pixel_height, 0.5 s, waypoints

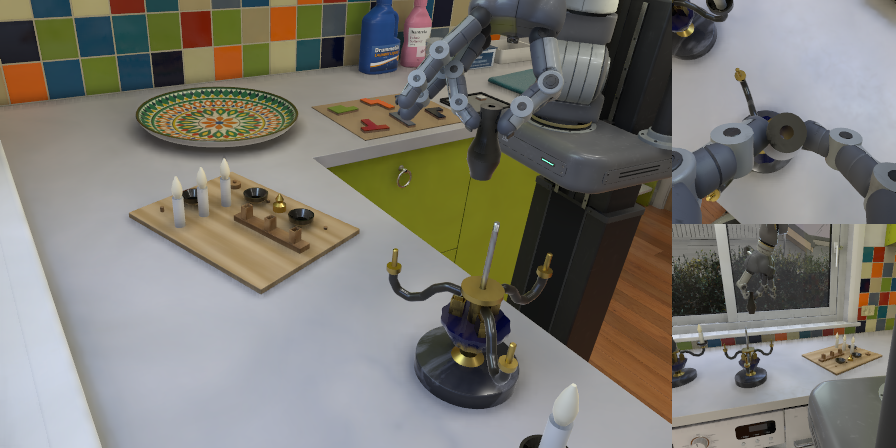R 197 227 665, -21 81 -55, -94 0 35, 17, tips 0 -21 175, 30 98 175, 0 20 177, -30 106 172. Camera 609, 3 50 86, 100 -5 0

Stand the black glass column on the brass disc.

R513150346499491499485t500513496i500500500m500480492r500500500
